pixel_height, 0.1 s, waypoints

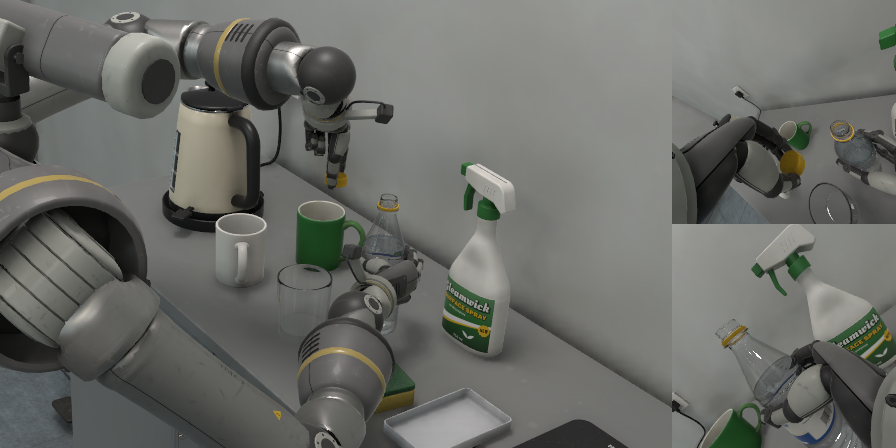R 116 749 1458, -29 10 95, 96 -1 29, 51, tips 14 7 106, 18 69 106, 4 71 105, -10 72 102, -22 73 92. L 38 622 1446, 0 100 -1, -8 -1 -100, 23, tips 12 -21 104, 19 -57 106, 6 -55 105, -8 -36 47, -19 -35 43. Camera 865, 3 43 90, 100 -7 0

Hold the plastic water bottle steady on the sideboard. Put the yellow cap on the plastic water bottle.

R381256113500500501485t498538492i499481497m499491498r500492499l499498500 L375174249500438500484t507459479i498523490m499518491r500500500l500501501
